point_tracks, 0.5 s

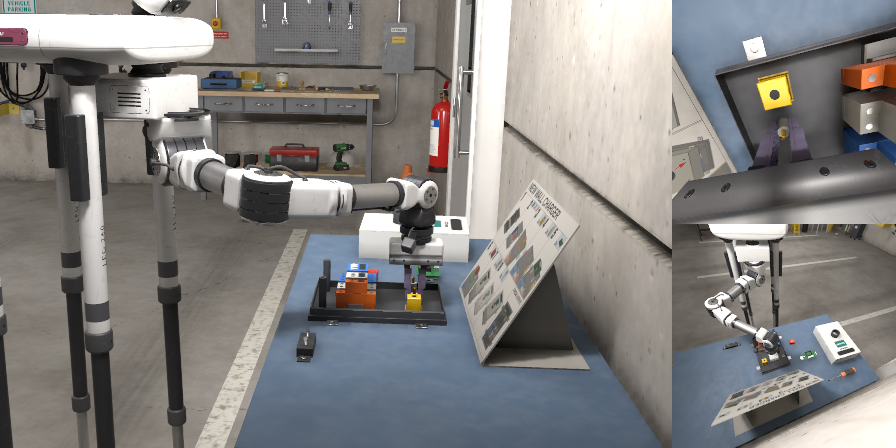R 167 151 1670, -1 97 25, -100 -3 6, 15. Base. Camera 584, 1 -97 -24
0: (415.3, 239.6, 1.639)
1: (421.5, 294.1, 1.669)
2: (405.0, 293.6, 1.671)
base: (0.000, 0.000, 0.000)

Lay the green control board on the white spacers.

0: (415.4, 237.1, 1.638)
1: (424.3, 291.8, 1.667)
2: (402.1, 291.1, 1.670)
